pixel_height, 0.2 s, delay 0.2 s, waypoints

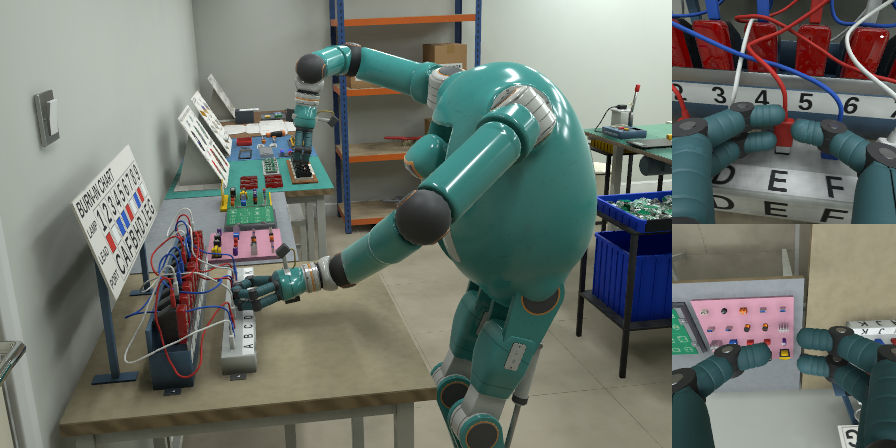R -107 348 1704, -18 98 -3, 14 -1 -99, 19, tips 0 -19 130, 12 18 131, -12 17 131. L -228 522 1277, -97 11 -21, -21 1 98, 7, tips 0 14 129, 12 -7 131, -12 -13 130. Base. Camera 587, -1 29 96, 100 4 0

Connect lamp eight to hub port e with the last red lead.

R297163239501499500499t500500500i500500500m500501500 L231296063500500499493t500486491i500511493m500512494 B500499500
